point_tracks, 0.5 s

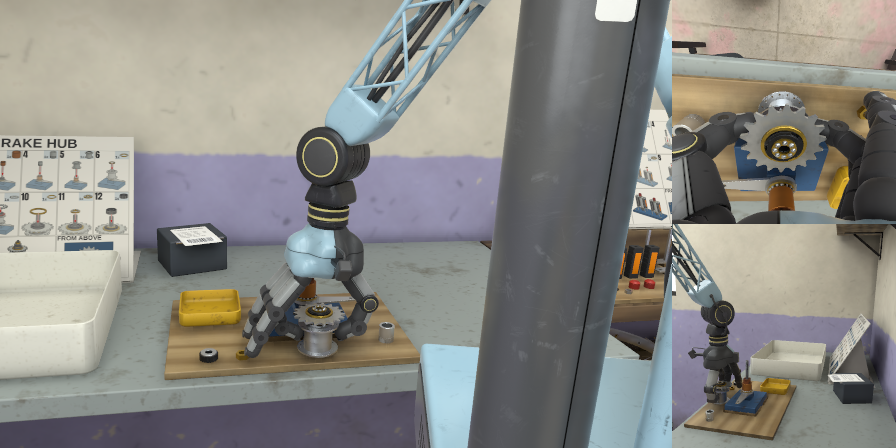R -29 169 919, -9 96 26, -97 -3 -26, 48, tips 0 -40 161, 30 100 174, 0 32 161, -30 98 175. Camera 453, 4 -96 -27
0: (322.9, 259.4, 0.889)
1: (337.6, 333.6, 0.928)
2: (293.8, 334.6, 0.911)
3: (0.000, -0.040, 0.161)
4: (0.030, 0.100, 0.174)
5: (0.000, 0.032, 0.161)
6: (-0.030, 0.098, 0.175)

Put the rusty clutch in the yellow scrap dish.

0: (324.6, 246.7, 0.883)
1: (351.8, 321.9, 0.927)
2: (282.2, 322.6, 0.901)
3: (0.000, -0.060, 0.176)
4: (0.030, 0.125, 0.157)
5: (0.000, 0.054, 0.178)
6: (-0.030, 0.124, 0.157)
